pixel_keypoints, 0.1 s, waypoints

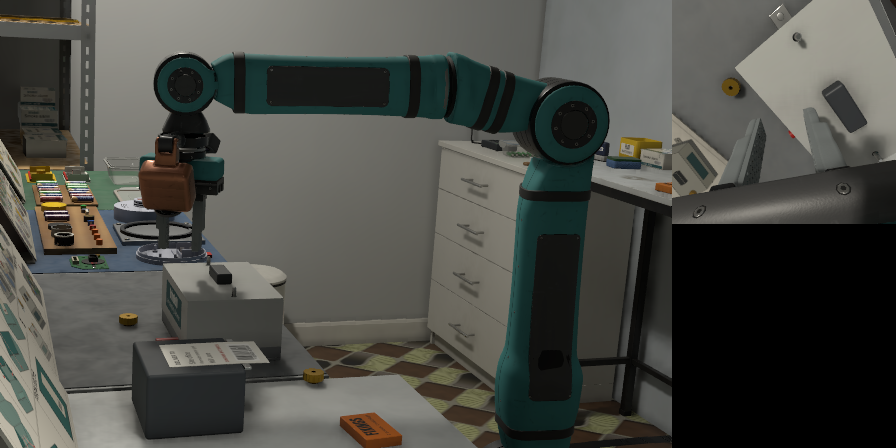R -221 24 1455, -6 98 20, 99 8 -9, 36. Base. Camera 465, 6 -98 -20

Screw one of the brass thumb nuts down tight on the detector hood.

R322404509302523514336532505 B500501500
